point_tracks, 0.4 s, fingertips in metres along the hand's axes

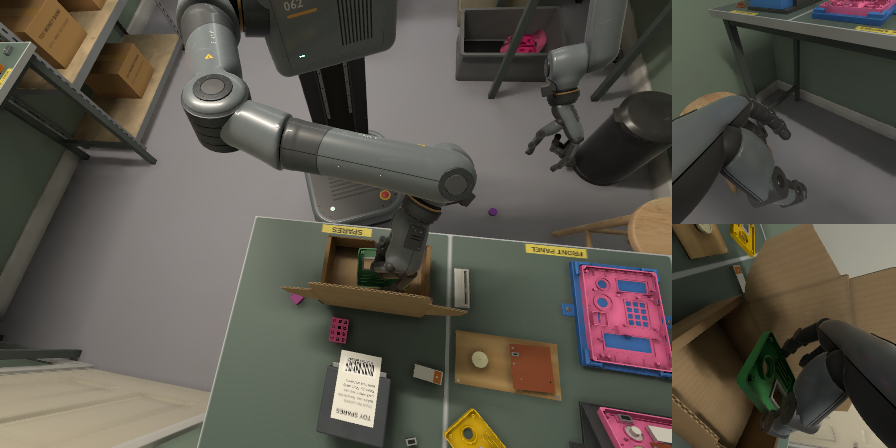R 87 80 610, -44 34 83, -8 90 -42, 47, tips 15 5 123, 28 92 125, 6 45 64, -14 43 56. L 548 -175 840, -26 64 72, -75 -60 27, 36, tips 16 -11 124, 27 -82 125, 6 -44 75, -13 -40 67. Base. Camera 1523, -13 -36 -92
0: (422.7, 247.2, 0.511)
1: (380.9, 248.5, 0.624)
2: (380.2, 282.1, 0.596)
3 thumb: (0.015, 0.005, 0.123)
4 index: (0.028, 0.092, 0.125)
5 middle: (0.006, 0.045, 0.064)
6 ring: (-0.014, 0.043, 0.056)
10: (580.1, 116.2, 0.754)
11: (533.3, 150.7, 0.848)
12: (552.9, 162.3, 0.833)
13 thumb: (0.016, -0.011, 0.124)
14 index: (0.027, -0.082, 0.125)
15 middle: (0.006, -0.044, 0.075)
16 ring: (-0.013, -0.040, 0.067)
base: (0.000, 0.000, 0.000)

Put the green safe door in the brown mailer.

0: (430.6, 251.5, 0.507)
1: (387.8, 255.2, 0.618)
2: (386.6, 281.3, 0.596)
3 thumb: (0.016, 0.018, 0.123)
4 index: (0.027, 0.077, 0.125)
6 ring: (-0.013, 0.043, 0.056)
10: (578.9, 106.1, 0.843)
11: (538.7, 140.4, 0.936)
12: (557.8, 149.0, 0.922)
13 thumb: (0.017, -0.010, 0.124)
14 index: (0.026, -0.082, 0.125)
